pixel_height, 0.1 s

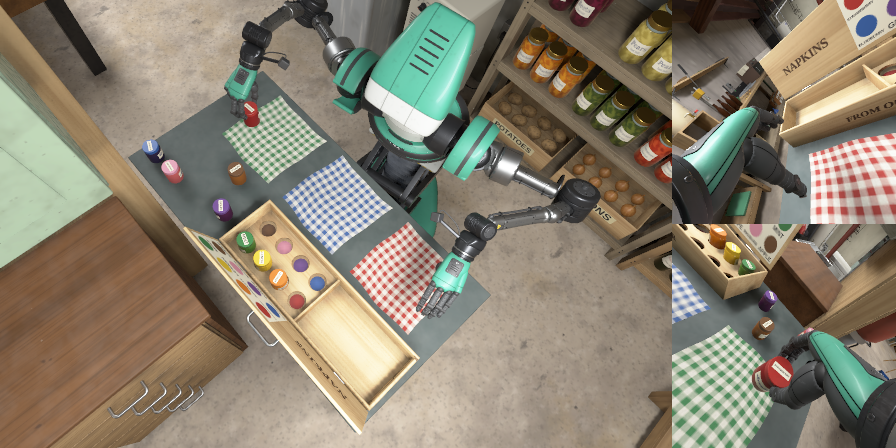R -215 1103 815, 0 100 0, -54 0 -84, 41, tips 15 17 124, 24 74 126, 6 72 125, -10 43 56, -22 42 51. L 297 1109 253, -19 94 -29, 49 35 80, 96, tips 15 12 123, 21 -106 124, 4 -106 125, -13 -107 122, -28 -104 102. Base. Camera 1264, 4 93 37, 100 -5 0

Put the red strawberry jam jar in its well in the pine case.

R250121162499494500486t501521496i499490498m500492498r500500500l500500500 L428292155500500500500 B500500500
